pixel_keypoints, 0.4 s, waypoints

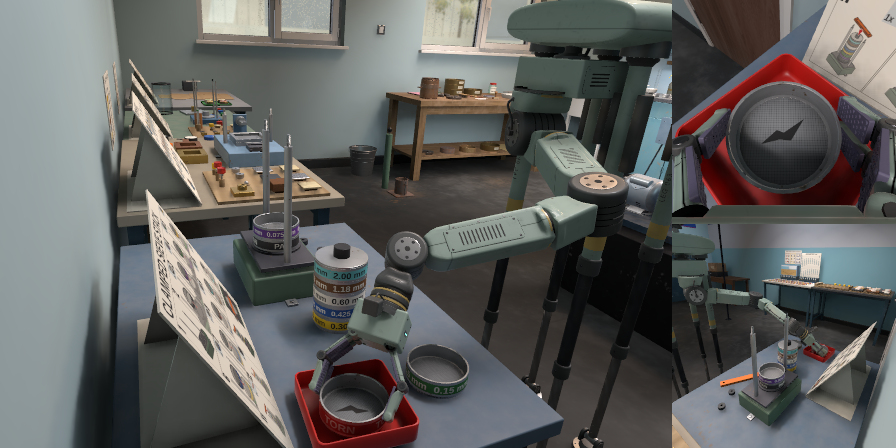R 23 259 681, -38 83 -41, -89 -21 41, 101. Base. Camera 525, 5 -93 -37

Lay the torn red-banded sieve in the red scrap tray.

R543652500558791496475740505
